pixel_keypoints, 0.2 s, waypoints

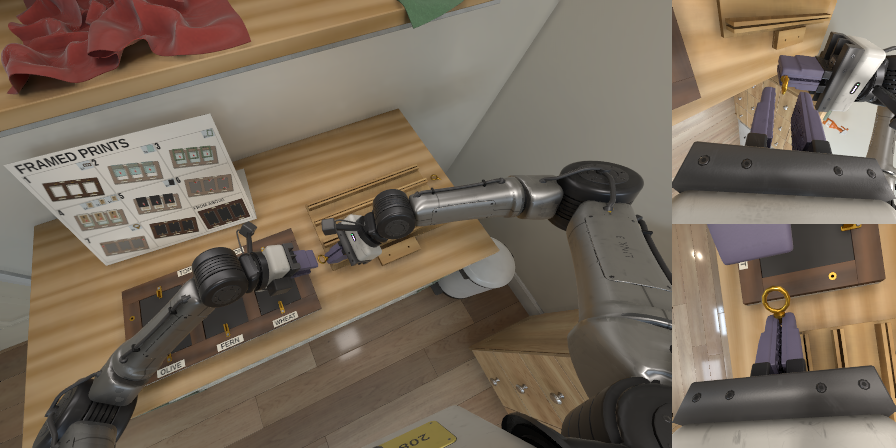R -3 74 592, -65 54 54, -38 -84 38, 2. L -62 81 541, 73 -3 68, 56 -54 -63, 20. Base. Head -20 66. Camera 1521, 0 -41 -91

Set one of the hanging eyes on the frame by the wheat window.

R536506500499551502497542498 L420570519478550514469561514 B500500500
